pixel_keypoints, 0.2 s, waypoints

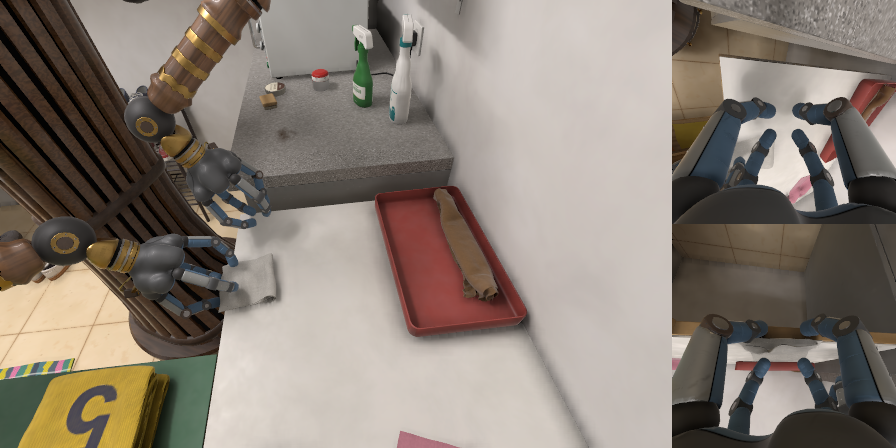R -253 128 693, 70 35 62, 31 -93 18, 70, tips 0 -45 179, 45 0 179, 0 45 179, -45 0 179. L -193 -34 754, 54 57 62, 41 -82 39, 41, tips 0 31 179, 30 0 179, 0 -30 179, -31 0 179. Base. Camera 1419, -5 -68 -74

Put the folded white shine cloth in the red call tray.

R333565508380617506396555508t500500500i500500500m500500500r500500500 L382429500428461502413495498t500501500i500500500m500501500r500500500 B500500500
